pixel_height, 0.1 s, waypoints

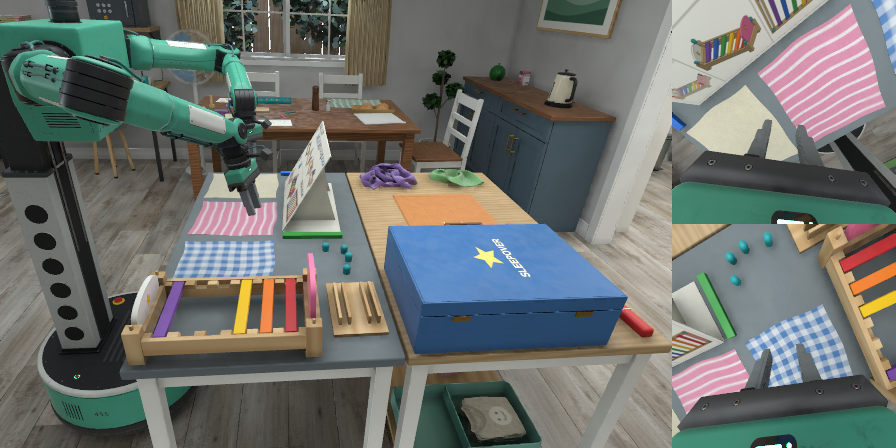R -204 512 1049, 26 96 -4, -18 1 -98, 36. L -290 516 1432, 0 100 0, -64 0 -77, 36. Base. Camera 688, 2 47 88, 100 -4 0

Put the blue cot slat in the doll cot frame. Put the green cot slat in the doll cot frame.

R263204153498484491500 L255153171501480501500 B500501500
